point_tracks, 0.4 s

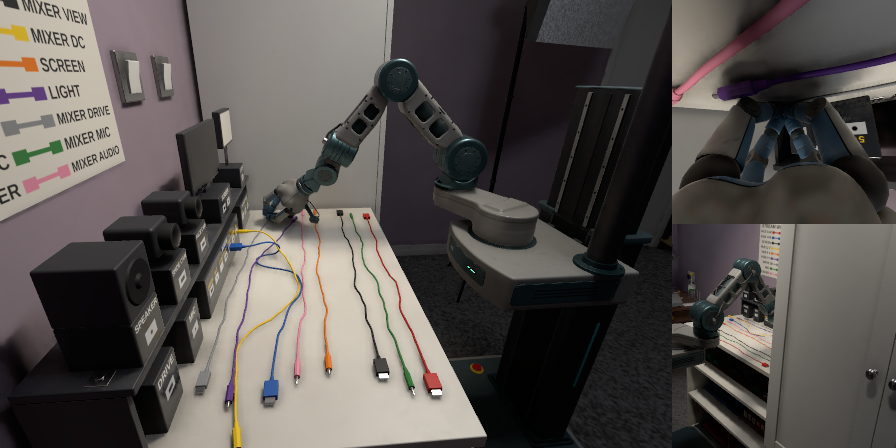R -208 -34 1089, -70 45 55, -71 -42 -56, 6, tips 0 -12 158, 11 0 158, 0 13 159, -11 0 158. Base. Camera 430, 1 -92 -40
0: (293.9, 193.7, 1.023)
1: (273.2, 214.1, 1.096)
2: (266.7, 210.6, 1.082)
3: (0.000, -0.012, 0.158)
4: (0.011, 0.000, 0.158)
5: (0.000, 0.013, 0.159)
6: (-0.011, 0.000, 0.158)
base: (0.000, 0.000, 0.000)

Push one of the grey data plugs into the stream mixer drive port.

0: (301.1, 187.3, 1.018)
1: (279.3, 207.9, 1.090)
2: (274.2, 205.1, 1.079)
3: (0.000, -0.009, 0.156)
4: (0.010, 0.000, 0.157)
5: (0.000, 0.009, 0.157)
6: (-0.009, 0.000, 0.157)
